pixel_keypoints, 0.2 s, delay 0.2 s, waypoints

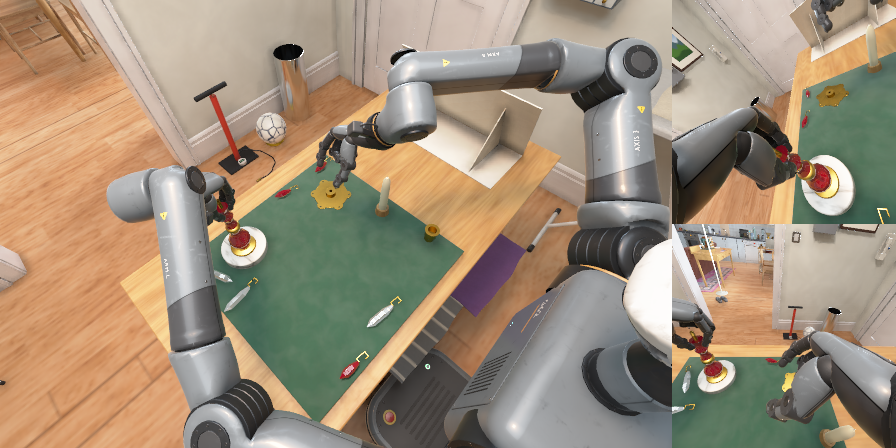R -10 -112 668, -38 69 61, -40 -72 57, 33, tips 17 13 123, 27 80 125, 6 44 75, -13 40 67. L -250 -30 701, 3 50 87, -24 84 -48, 14, tips 18 -31 123, 25 -61 124, 6 -62 124, -14 -42 56. Camera 762, -3 -54 -84

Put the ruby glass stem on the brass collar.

R519344498499431498490408498t500500500i500500500m500500500r500500500 L366427504384490500391468505t500502500i500498500m500499500r500501501
